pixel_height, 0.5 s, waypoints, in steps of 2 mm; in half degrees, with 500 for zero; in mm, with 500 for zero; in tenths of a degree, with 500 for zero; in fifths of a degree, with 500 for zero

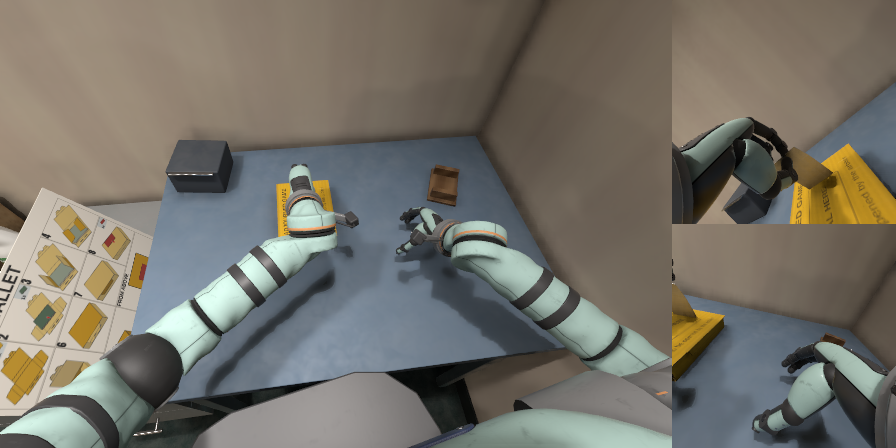R 157 561 365, -49 86 13, 25 0 97, 70, tips 13 -2 104, 18 81 105, 3 81 105. L -60 513 455, -11 82 56, 26 56 -78, 0, tips 15 -34 90, 17 -43 92, 5 -37 53. Base. Head -17 50. Camera 1390, 2 82 57, 100 -3 0

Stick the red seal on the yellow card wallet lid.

R402233414500500500501t500500500i500500500m500500500 L302192433t501494497i500505497m500500500 B500500500 E501500
